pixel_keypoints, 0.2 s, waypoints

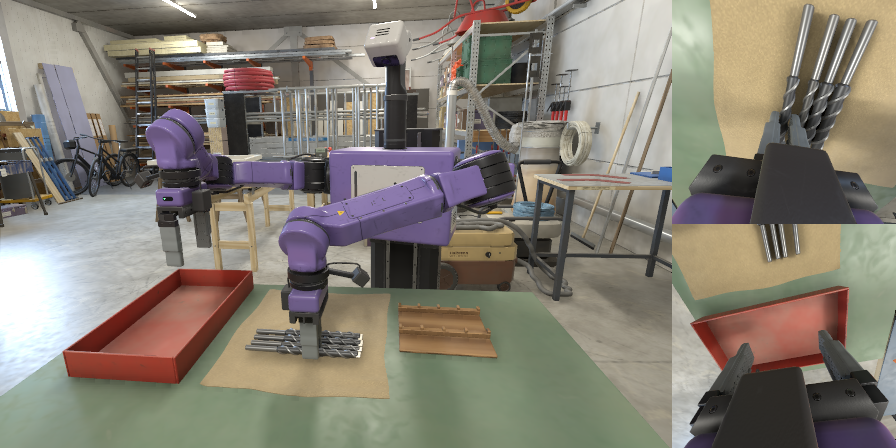R -275 49 709, 2 97 26, -15 26 -95, 94. L -43 219 663, 2 96 26, 14 -26 95, 15. Base. Camera 404, -2 -97 -26

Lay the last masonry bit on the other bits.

R347443500 L473570506477659495475668517 B500500500
